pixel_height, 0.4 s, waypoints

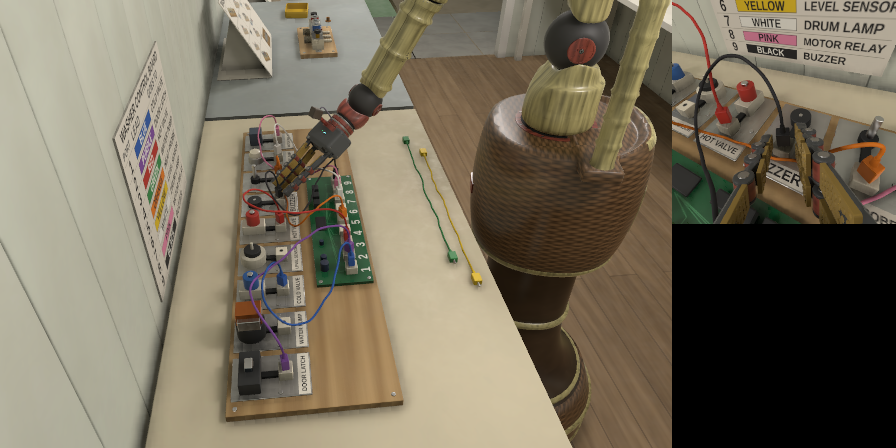R -128 745 1102, -69 55 -48, -55 4 83, 27. Base. Camera 807, -1 62 79, 100 1 0

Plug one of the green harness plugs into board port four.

R309124208528469523500 B500500500
